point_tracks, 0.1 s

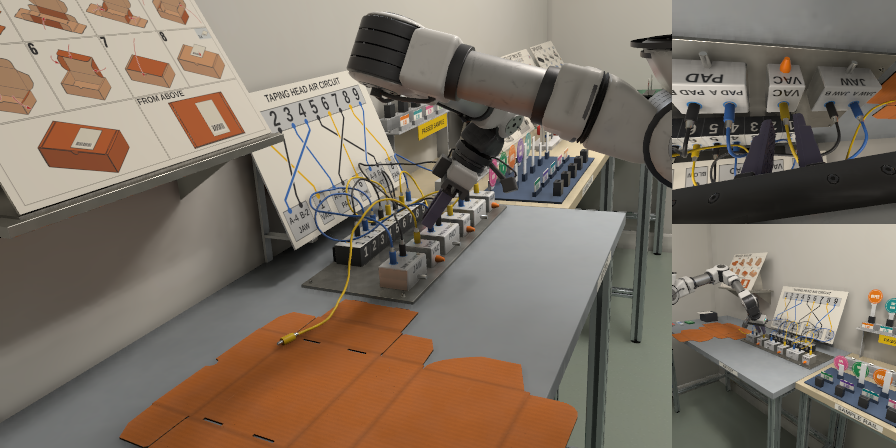R 173 -11 1179, -49 80 36, -17 32 -93, 22. Base. Camera 458, -9 -95 -30
0: (465.1, 163.3, 1.136)
1: (429.1, 213.6, 1.199)
2: (428.4, 220.7, 1.160)
base: (0.000, 0.000, 0.000)

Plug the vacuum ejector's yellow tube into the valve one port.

0: (474.1, 136.6, 1.114)
1: (439.0, 190.5, 1.177)
2: (438.8, 197.1, 1.138)
